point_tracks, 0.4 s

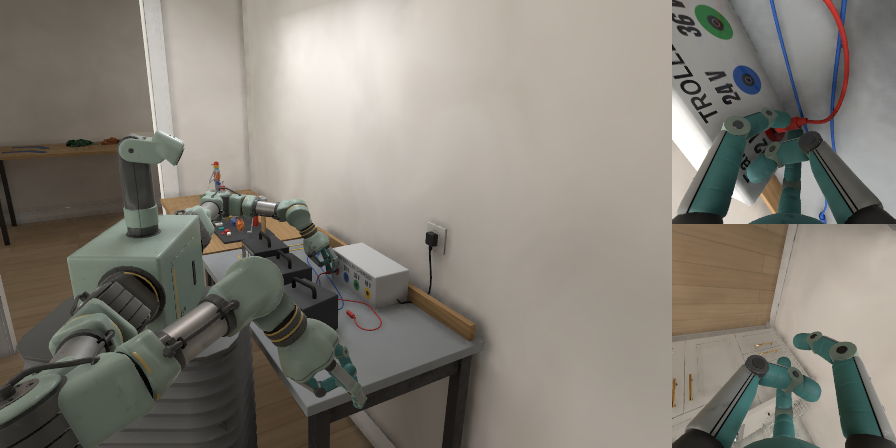R 19 266 696, 55 75 36, 81 -58 -3, 31, tips 0 29 102, 19 10 146, -18 10 147. L -14 159 1564, 49 83 26, -78 55 -30, 19, tips 0 -26 97, 10 5 140, -12 9 140. Base. Camera 685, 1 -95 -31
0: (302.4, 343.9, 0.652)
1: (334.0, 403.9, 0.696)
2: (360.6, 385.1, 0.695)
3: (0.000, 0.029, 0.102)
4: (0.019, 0.010, 0.146)
5: (-0.018, 0.010, 0.147)
10: (313.7, 240.4, 1.533)
11: (326.7, 271.9, 1.558)
12: (335.4, 265.4, 1.570)
13: (0.000, -0.026, 0.097)
14: (0.010, 0.005, 0.140)
15: (-0.012, 0.009, 0.140)
base: (0.000, 0.000, 0.000)

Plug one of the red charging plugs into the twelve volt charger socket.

0: (302.8, 343.8, 0.653)
1: (334.2, 403.7, 0.697)
2: (361.0, 384.9, 0.695)
3: (0.000, 0.028, 0.102)
4: (0.018, 0.010, 0.146)
10: (313.7, 240.4, 1.533)
11: (327.1, 271.7, 1.558)
12: (335.2, 265.6, 1.569)
13: (0.000, -0.028, 0.100)
14: (-0.014, 0.003, 0.127)
15: (0.006, 0.003, 0.133)
